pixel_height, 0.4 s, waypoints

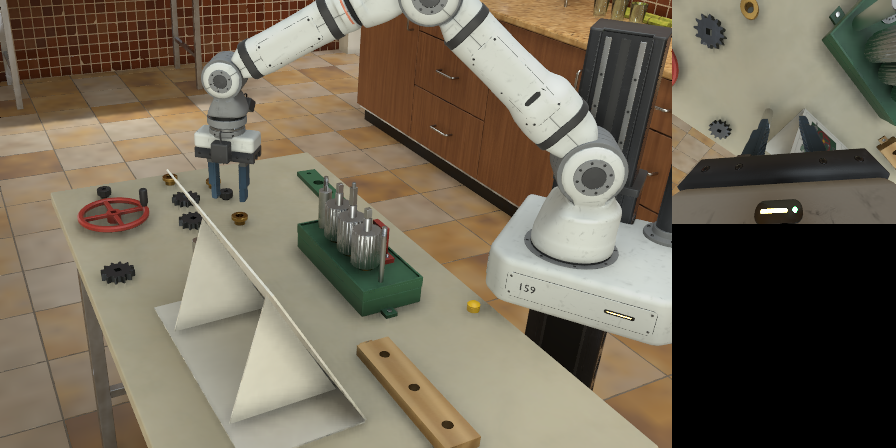R -175 608 1269, 0 100 0, 97 0 -23, 43. Base. Camera 776, 2 47 89, 100 -4 0

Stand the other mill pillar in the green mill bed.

R198217128500500501500 B500500500
